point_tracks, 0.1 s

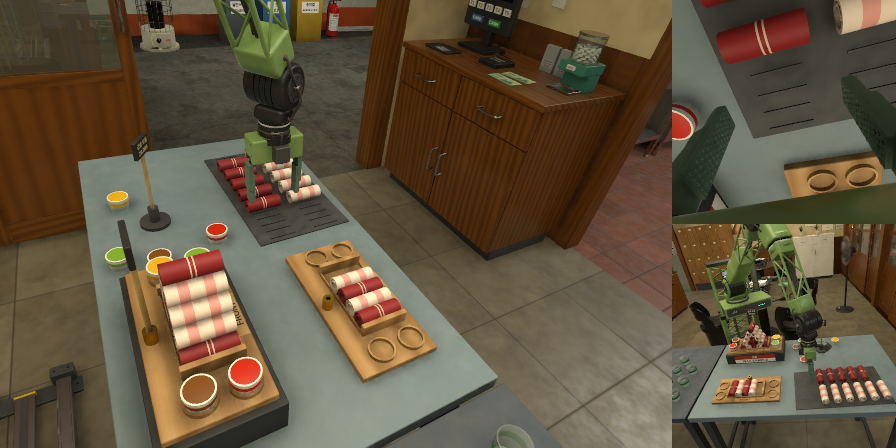R -138 -72 939, -9 80 60, 86 -24 46, 93. Base. Camera 595, 9 -80 -60
0: (273.1, 141.1, 0.867)
1: (248.6, 196.0, 0.913)
2: (295.8, 185.4, 0.964)
base: (0.000, 0.000, 0.000)

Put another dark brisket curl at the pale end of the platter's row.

0: (264.1, 139.6, 0.895)
1: (240.6, 192.9, 0.941)
2: (286.9, 182.7, 0.993)
